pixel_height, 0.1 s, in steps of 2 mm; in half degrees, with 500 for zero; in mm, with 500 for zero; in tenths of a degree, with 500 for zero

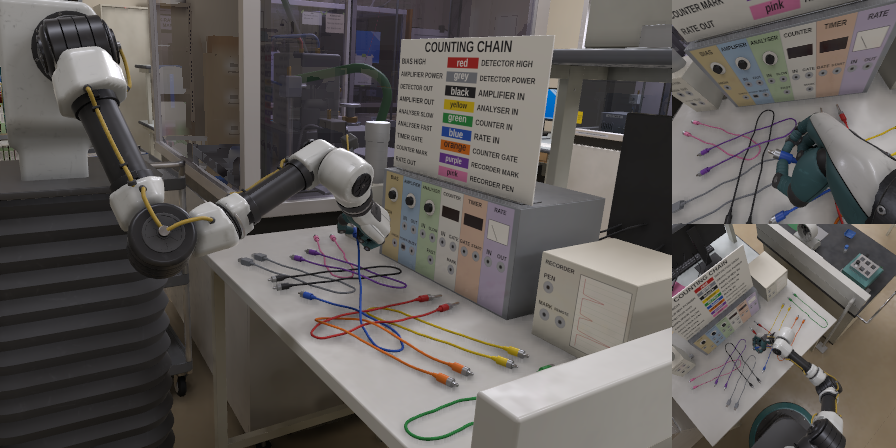R 46 333 1096, -38 69 61, 92 27 27, 2, tips 18 34 106, 18 57 108, 6 45 62, -10 43 56, -22 42 51. Base. Camera 1266, 1 27 96, 100 -3 0

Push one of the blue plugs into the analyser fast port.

R369237462499529512498t502513494i502488493m500499501l501500500 B500500500
